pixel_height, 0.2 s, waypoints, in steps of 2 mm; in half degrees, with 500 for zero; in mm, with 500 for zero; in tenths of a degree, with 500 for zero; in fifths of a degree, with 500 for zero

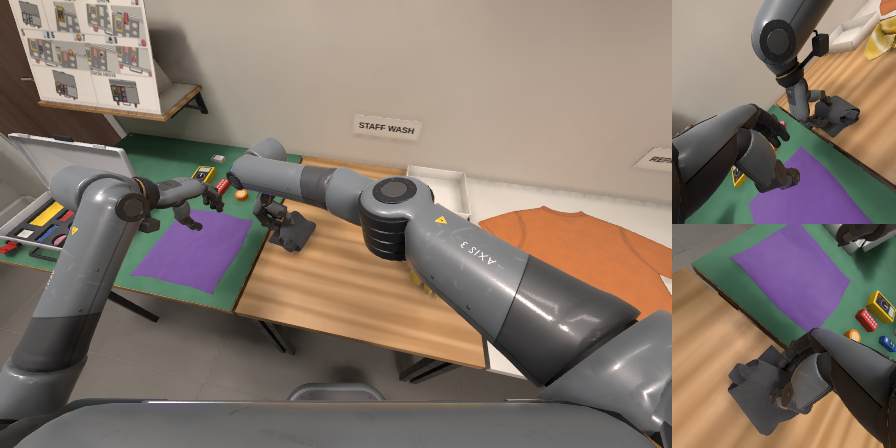R -153 577 442, 48 87 -7, -86 49 14, 34, tips 17 22 123, 26 72 125, 6 72 125, -15 72 121. L -305 462 376, 4 99 9, -47 10 -87, 44, tips 16 -17 123, 26 -77 125, 6 -77 124, -15 -77 121. Base. Head 0 53. Camera 1436, 0 80 61, 100 0 0

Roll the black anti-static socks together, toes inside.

R277219435502500513504t500499500i500501500m500500500r500500500 L206215487500502500499t500500500i500500500m500500500r500500500 B500500500
